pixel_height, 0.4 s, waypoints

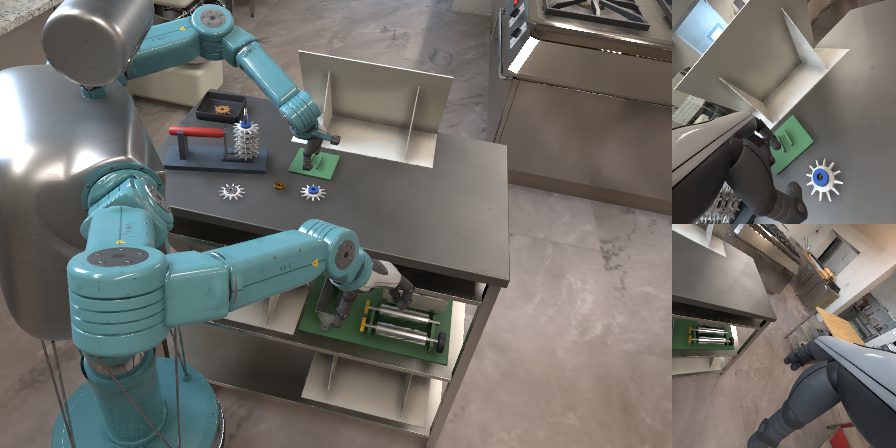R 117 707 601, 0 100 0, 88 0 47, 96, tips 15 -12 123, 21 106 124, 4 106 125. L 12 803 1154, -2 100 0, -23 -1 -97, 34, tips 15 -14 109, 15 -81 110, 6 -44 75. Base. Camera 904, 6 66 75, 100 -9 0

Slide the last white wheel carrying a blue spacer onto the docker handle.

R368309197500500500500 L312193000501502500500t500500500i500500500m500500500 B500500500
